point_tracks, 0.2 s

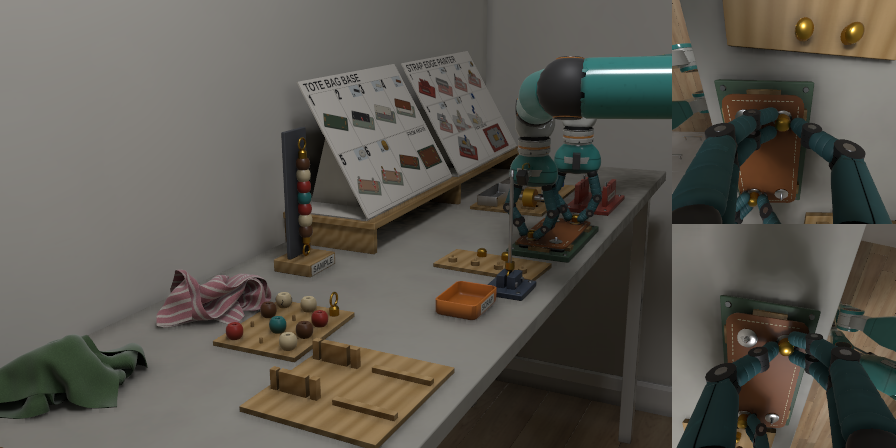R 489 -21 1661, 4 96 26, 95 5 -32, 9, tips 0 -14 146, 12 13 147, -12 12 146. L 377 9 1564, 4 96 27, -84 -12 52, 14, tips 0 16 146, 12 -15 147, -12 -16 147. Base. Camera 484, -3 -96 -27
0: (576.4, 155.0, 1.629)
1: (566.7, 212.6, 1.665)
2: (581.6, 213.3, 1.656)
3: (0.000, -0.014, 0.146)
4: (0.012, 0.013, 0.147)
5: (-0.012, 0.012, 0.146)
10: (532.7, 166.7, 1.531)
11: (522.2, 226.8, 1.573)
12: (539.5, 228.9, 1.555)
13: (0.000, 0.016, 0.146)
14: (0.012, -0.015, 0.147)
15: (-0.012, -0.016, 0.147)
base: (0.000, 0.000, 0.000)

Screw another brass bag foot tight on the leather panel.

0: (576.7, 155.5, 1.629)
1: (569.7, 213.8, 1.659)
2: (579.1, 213.2, 1.660)
3: (0.000, 0.003, 0.137)
4: (0.012, 0.001, 0.141)
5: (-0.012, 0.001, 0.141)
10: (532.3, 166.8, 1.530)
11: (524.8, 228.1, 1.564)
12: (536.9, 227.9, 1.562)
13: (0.000, 0.008, 0.143)
14: (0.012, -0.009, 0.145)
15: (-0.012, -0.009, 0.145)
